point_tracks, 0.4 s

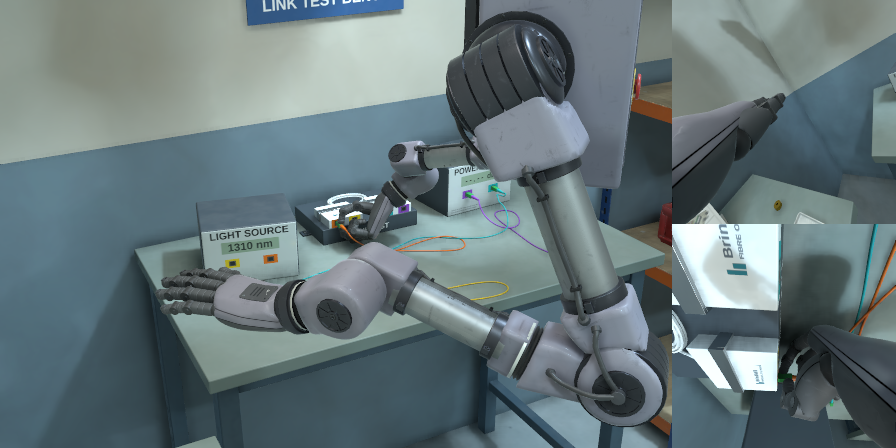R 2 1 1839, -99 7 13, 9 99 15, 0, tips 10 40 107, 22 56 111, 5 44 64, -12 42 57, -28 40 52. L -143 148 1077, -40 66 63, 80 59 -11, 29, tips 56 -104 74, 30 -143 97, 5 -153 102, -20 -145 97, -44 -122 85. Base. Camera 789, -3 -92 -40
0: (388.1, 219.7, 1.822)
1: (335.4, 219.0, 1.837)
2: (336.2, 227.6, 1.840)
3: (0.010, 0.040, 0.107)
4: (0.022, 0.056, 0.111)
5: (0.005, 0.044, 0.064)
6: (-0.012, 0.042, 0.057)
7: (-0.028, 0.040, 0.052)
10: (259.1, 278.1, 1.001)
11: (242.7, 344.4, 1.075)
12: (214.0, 322.2, 1.080)
13: (0.056, -0.104, 0.074)
14: (0.030, -0.143, 0.097)
15: (0.005, -0.153, 0.102)
16: (-0.020, -0.145, 0.097)
17: (-0.044, -0.122, 0.085)
base: (0.000, 0.000, 0.000)

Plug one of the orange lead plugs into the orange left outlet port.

0: (391.8, 217.7, 1.819)
1: (338.8, 215.3, 1.834)
2: (340.0, 227.9, 1.838)
3: (0.016, 0.029, 0.108)
4: (0.022, 0.064, 0.110)
5: (0.005, 0.044, 0.075)
6: (-0.011, 0.040, 0.067)
7: (-0.027, 0.038, 0.059)
10: (259.2, 278.0, 1.002)
11: (242.5, 344.2, 1.075)
12: (214.2, 322.2, 1.080)
13: (0.055, -0.104, 0.074)
